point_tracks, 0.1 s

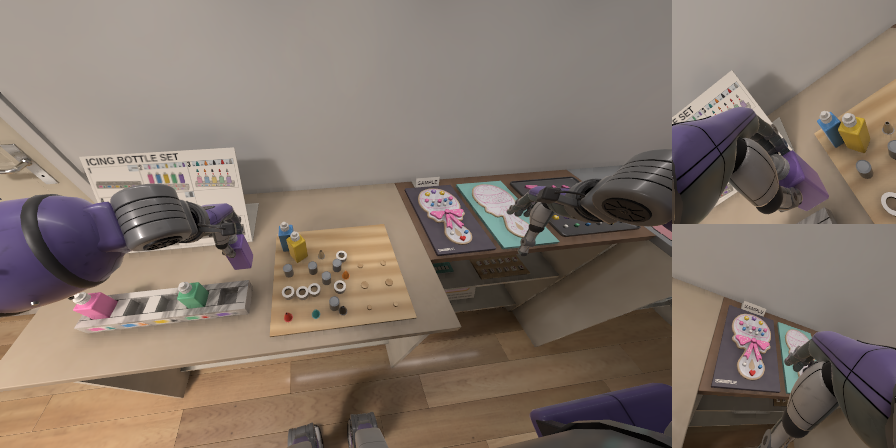R 394 10 483, 0 67 75, 34 -70 63, 96, tips 15 -12 123, 21 106 124, 4 106 125, -13 107 122. L -230 41 503, 0 66 75, 11 75 -66, 36, tips 15 -20 124, 23 -71 125, 7 -71 125, -10 -42 56. Base. Camera 1429, 0 -66 -75
0: (559.8, 183.4, 0.393)
1: (522.9, 248.6, 0.446)
2: (513.6, 209.9, 0.519)
3: (0.015, -0.012, 0.123)
4: (0.021, 0.106, 0.124)
5: (0.004, 0.106, 0.125)
6: (-0.013, 0.107, 0.122)
10: (210.1, 202.5, 0.413)
11: (230.1, 251.9, 0.485)
12: (234.8, 231.8, 0.521)
13: (0.015, -0.020, 0.124)
14: (0.023, -0.071, 0.125)
15: (0.007, -0.071, 0.125)
16: (-0.010, -0.042, 0.056)
base: (0.000, 0.000, 0.000)

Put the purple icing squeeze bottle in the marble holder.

0: (560.3, 182.9, 0.392)
1: (523.2, 248.2, 0.446)
2: (513.9, 209.5, 0.518)
10: (188.0, 227.1, 0.410)
11: (212.1, 270.2, 0.486)
12: (216.6, 254.2, 0.514)
13: (0.017, -0.049, 0.116)
14: (0.022, -0.056, 0.121)
15: (0.006, -0.056, 0.120)
